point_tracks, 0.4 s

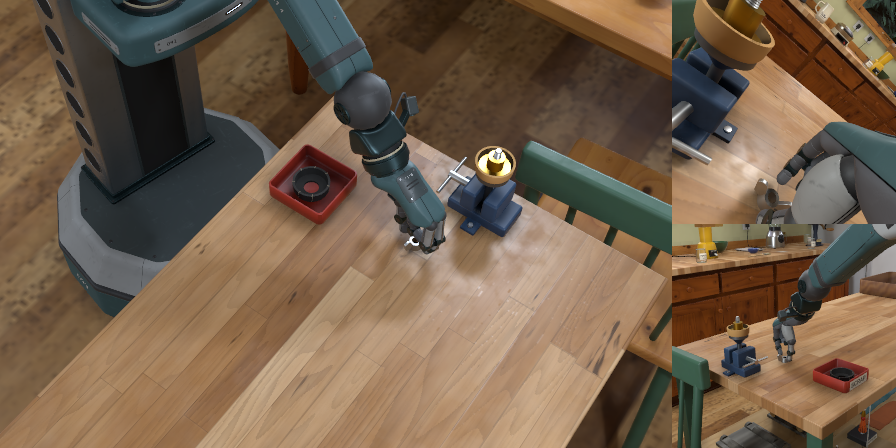R 117 18 1374, -1 56 83, 64 64 -42, 18, tips 15 24 124, 15 70 125, 6 43 74. Camera 1165, 2 -56 -83
0: (422.6, 186.4, 1.275)
1: (406.3, 227.0, 1.382)
2: (424.0, 243.8, 1.366)
3: (0.015, 0.024, 0.124)
4: (0.015, 0.070, 0.125)
5: (0.006, 0.043, 0.074)

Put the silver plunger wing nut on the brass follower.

0: (421.9, 190.3, 1.283)
1: (406.4, 231.0, 1.389)
2: (422.9, 246.7, 1.374)
3: (0.015, 0.027, 0.124)
4: (0.015, 0.068, 0.125)
5: (0.006, 0.043, 0.073)
